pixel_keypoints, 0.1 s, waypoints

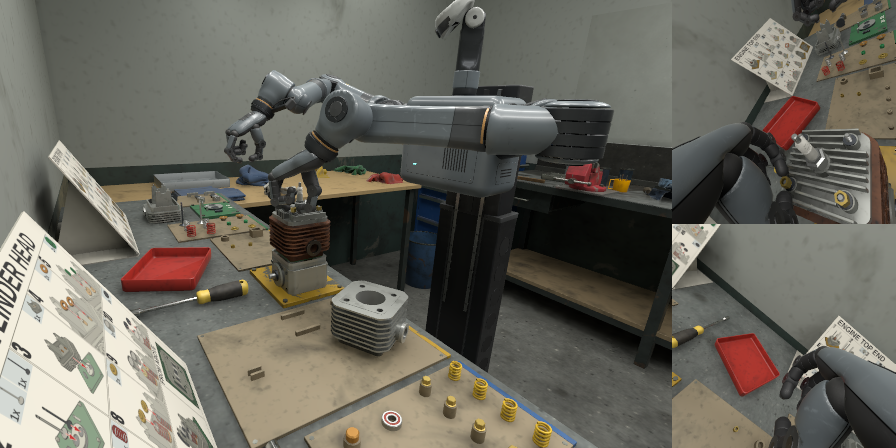R -242 -163 982, -3 95 30, -83 14 -54, 9, tips 17 28 107, 26 64 109, 6 43 74, -13 40 67. L -87 -21 739, -3 96 29, 98 9 -19, 6, tips 17 -30 107, 25 -62 109, 6 -44 72, -13 -40 64. Base. Camera 379, 4 -95 -29

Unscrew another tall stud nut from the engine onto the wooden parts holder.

R407338500415407503402408498t500499500i500500500m500500500r500500499 L455392503459483501451481504t499500500i500501500m500500502r500500501 B500500500
